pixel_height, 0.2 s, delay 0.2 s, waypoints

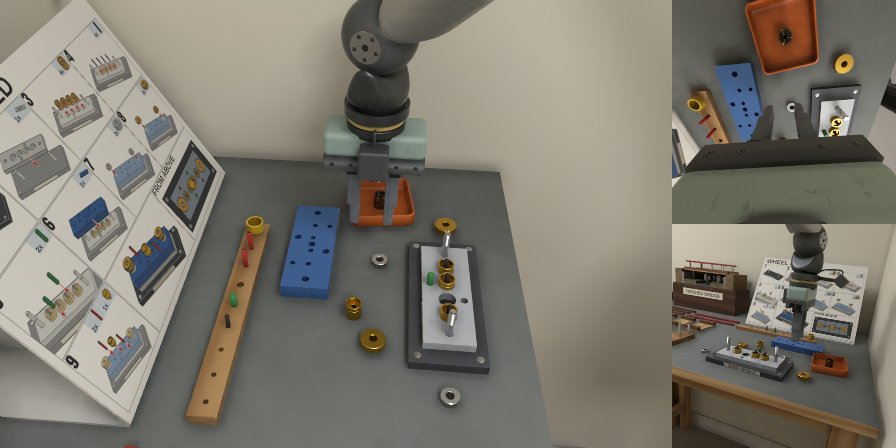R 44 465 576, 0 100 0, 100 0 -10, 29. Base. Camera 532, 0 64 77, 100 0 0

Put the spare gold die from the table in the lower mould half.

R358264057501500500500 B500500500
